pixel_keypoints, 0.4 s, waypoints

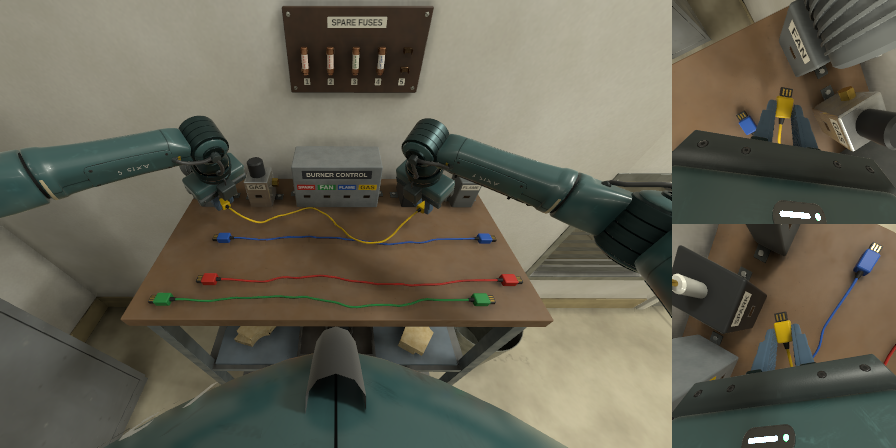R 207 -45 612, 27 44 86, 64 58 -50, 21. L -269 -54 616, -23 41 88, 66 -60 45, 22. Base. Head 0 46. Camera 474, 0 -70 -72

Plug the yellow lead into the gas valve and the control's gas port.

R558427487551466487559471512 L389423482407463481399467504 B500500500
